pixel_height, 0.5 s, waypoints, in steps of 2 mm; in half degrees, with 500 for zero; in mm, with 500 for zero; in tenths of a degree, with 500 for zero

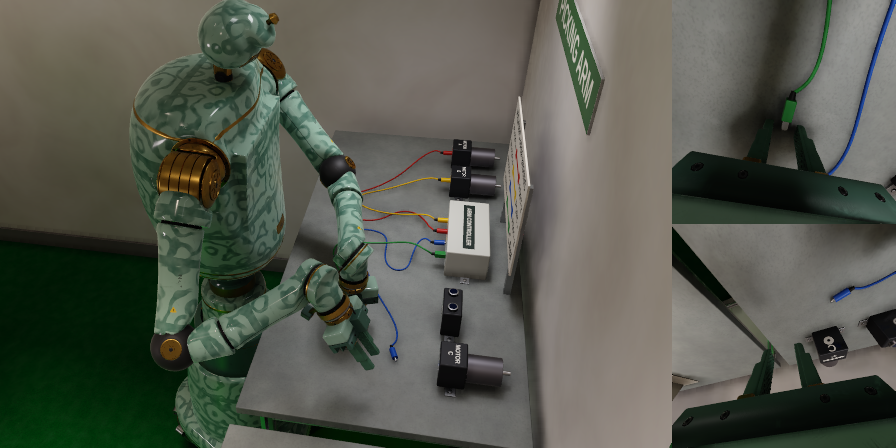R 58 1005 839, 51 84 -18, 31 2 95, 30. L 28 1114 1042, 0 100 -1, 99 0 13, 30. Base. Camera 1932, -1 62 79, 100 1 0

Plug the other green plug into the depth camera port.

R369356464 L352323403500500500500 B500500500
